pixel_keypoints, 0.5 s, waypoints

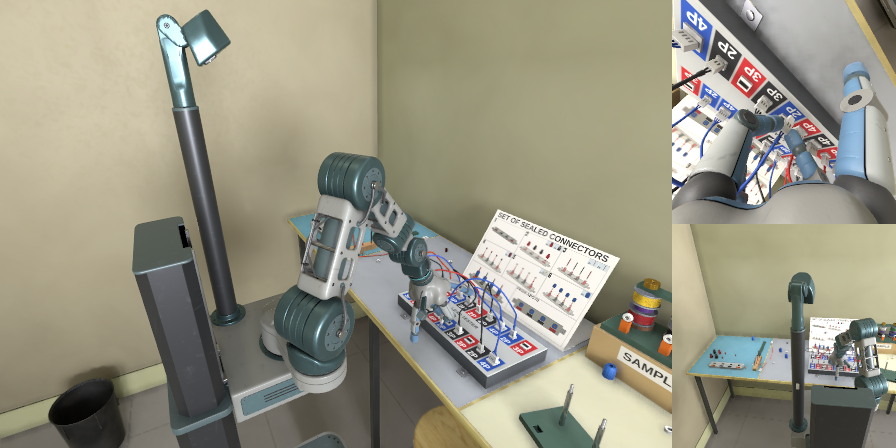R 294 248 1004, 47 71 52, -41 -35 84, 8, tips 0 -13 157, 103 0 154, 0 14 157, -98 0 156. Base. Camera 731, -5 -91 -40

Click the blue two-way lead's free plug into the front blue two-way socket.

R594591508612633511607627504t500506497i494500502m500491495r500500500 B500500500
